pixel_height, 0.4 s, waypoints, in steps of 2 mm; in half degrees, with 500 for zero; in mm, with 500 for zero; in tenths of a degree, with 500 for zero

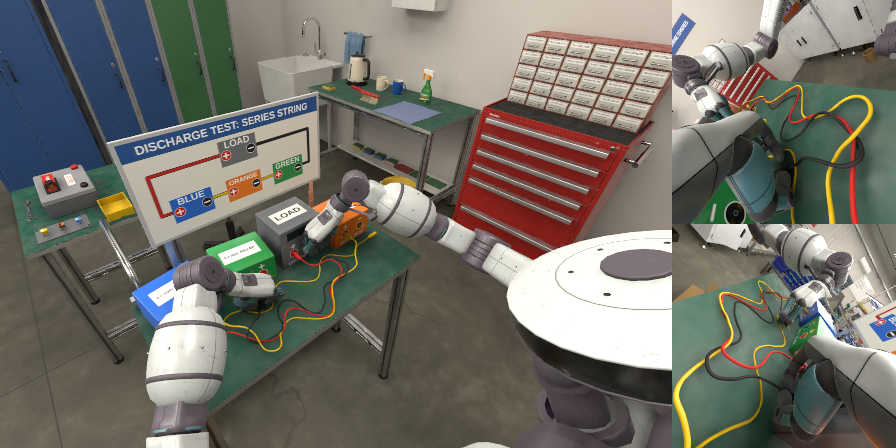R -58 727 811, -20 95 24, -77 0 -63, 0, tips 26 46 133, 29 69 136, 9 56 78. L -208 766 616, -9 95 29, -90 5 -43, 9, tips 24 -38 133, 26 -79 135, 9 -54 93. Base. Camera 1571, 1 61 79, 100 -1 0

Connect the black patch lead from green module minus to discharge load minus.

R315247422500500500500t500517490i502482489m500500500 L260305401499526500501t500500501i500499500m500500500 B500500500
